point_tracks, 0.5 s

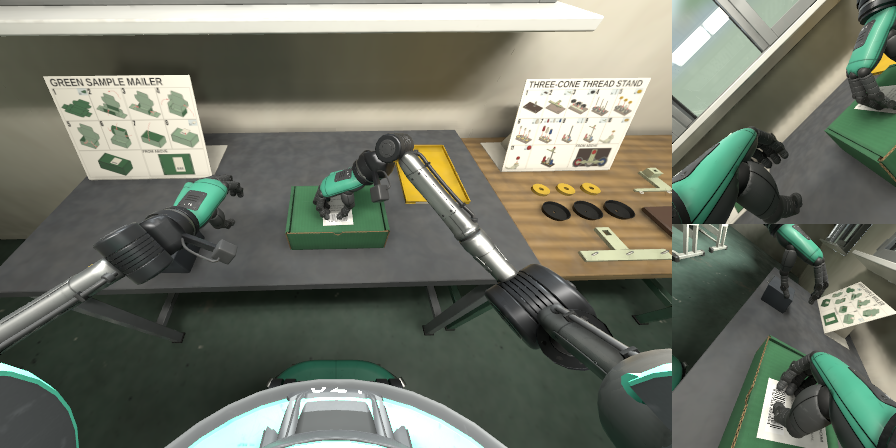R -4 -22 561, -4 63 78, -99 -15 8, 16, tips 14 34 122, 21 65 124, 4 66 124, -12 69 122, -27 71 109. L -228 -37 497, 0 13 99, -17 98 -13, 50, tips 15 -15 124, 21 -80 126, 4 -79 125, -12 -79 121, -28 -82 110. Base. Head 0 47. Camera 1307, 0 -60 -80
0: (335.1, 176.3, 0.468)
1: (340.5, 215.2, 0.560)
2: (326.3, 213.0, 0.563)
3: (0.014, 0.034, 0.122)
4: (0.021, 0.065, 0.124)
5: (0.004, 0.066, 0.124)
6: (-0.012, 0.069, 0.122)
7: (-0.027, 0.071, 0.109)
10: (200.6, 192.2, 0.378)
11: (228.9, 221.8, 0.493)
12: (236.1, 191.3, 0.502)
13: (0.015, -0.015, 0.124)
14: (0.021, -0.080, 0.126)
15: (0.004, -0.079, 0.125)
16: (-0.012, -0.079, 0.121)
17: (-0.028, -0.082, 0.110)
base: (0.000, 0.000, 0.000)
head: (0.000, 0.819)

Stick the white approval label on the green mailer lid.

0: (342.2, 173.7, 0.483)
1: (348.2, 212.7, 0.574)
2: (330.7, 210.3, 0.577)
3: (0.015, 0.027, 0.124)
4: (0.021, 0.067, 0.125)
5: (0.004, 0.068, 0.126)
10: (200.8, 192.2, 0.379)
11: (229.0, 221.9, 0.493)
12: (236.2, 191.3, 0.502)
13: (0.015, -0.014, 0.124)
16: (-0.012, -0.080, 0.121)
17: (-0.028, -0.082, 0.109)
head: (0.000, 0.818)
